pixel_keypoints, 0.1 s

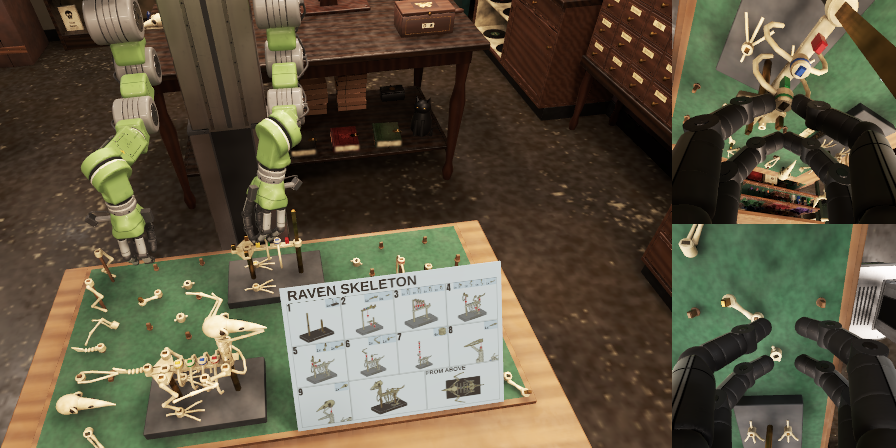R -462 72 1185, 4 73 69, -13 -68 72, 19, tips 18 -17 147, 18 17 147, -18 17 147, -18 -18 146. L -175 26 1133, -23 84 49, 64 51 -57, 10, tips 18 12 146, 18 -14 146, -18 -5 145, -18 5 145. Base. Camera 979, -4 -73 -69

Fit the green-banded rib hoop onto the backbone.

R292488500307550502310536498t500501499i500500500m500500500r500500500 L432450504426521506421514501t500482491i500527486m500525485r500475485 B500500500
